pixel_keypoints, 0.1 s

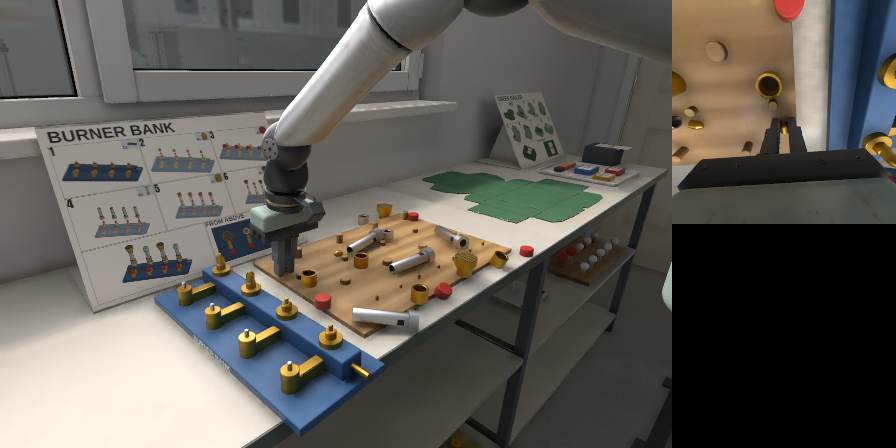R -94 78 728, -7 90 43, -75 24 -62, 11. Base. Camera 358, 1 -93 -36

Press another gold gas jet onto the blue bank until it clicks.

R449469497453558493443562502 B500500500
